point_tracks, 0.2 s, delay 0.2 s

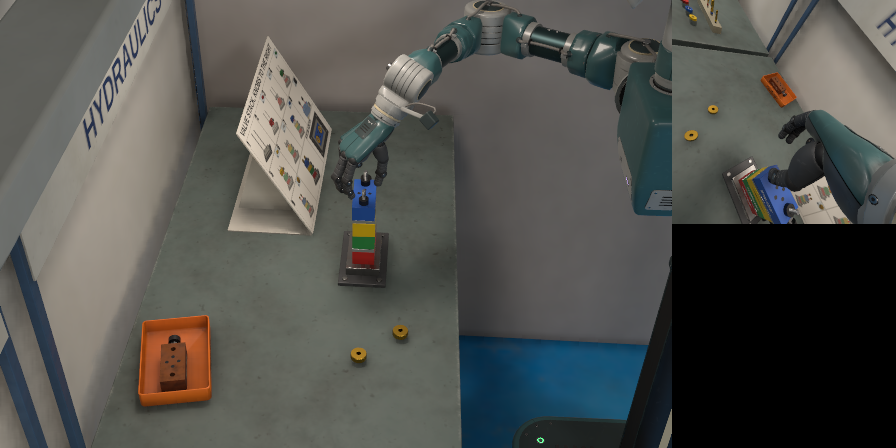R 53 -74 1783, 2 77 64, -87 32 -36, 48, tips 15 15 124, 24 78 125, 6 79 125, -10 40 66, -21 39 60. Base. Camera 1334, -1 -77 -64
0: (362.6, 132.4, 1.706)
1: (377.8, 178.9, 1.795)
2: (347.1, 189.9, 1.770)
3: (0.015, 0.015, 0.124)
4: (0.024, 0.078, 0.125)
5: (0.006, 0.079, 0.125)
6: (-0.010, 0.040, 0.066)
7: (-0.021, 0.039, 0.060)
base: (0.000, 0.000, 0.000)

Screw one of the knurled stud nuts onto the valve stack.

0: (361.5, 184.4, 1.689)
1: (377.4, 229.6, 1.777)
2: (345.1, 240.0, 1.755)
4: (0.024, 0.079, 0.125)
5: (0.006, 0.078, 0.125)
7: (-0.021, 0.039, 0.059)
